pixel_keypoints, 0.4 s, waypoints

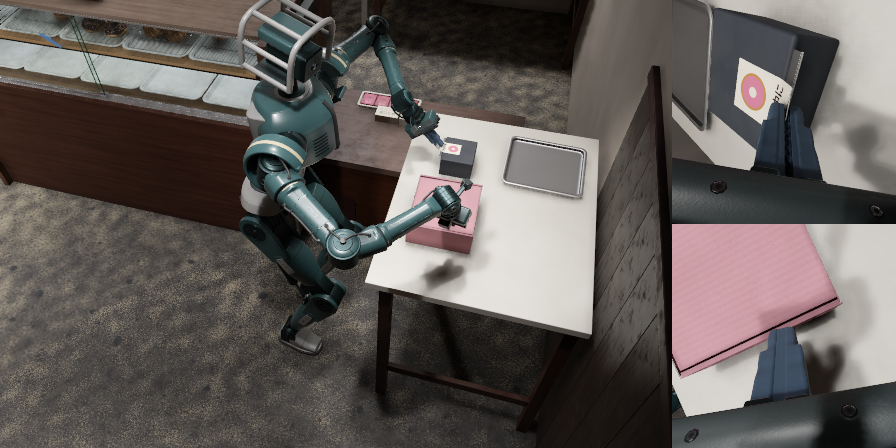R 342 -7 1753, 26 27 93, 87 35 -35, 0. L 357 -279 2070, 66 62 43, -69 28 67, 2. Base. Camera 2300, -4 -65 -76

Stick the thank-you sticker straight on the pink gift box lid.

R611477500610492501620498499 L581343501599380500602378503 B500500500
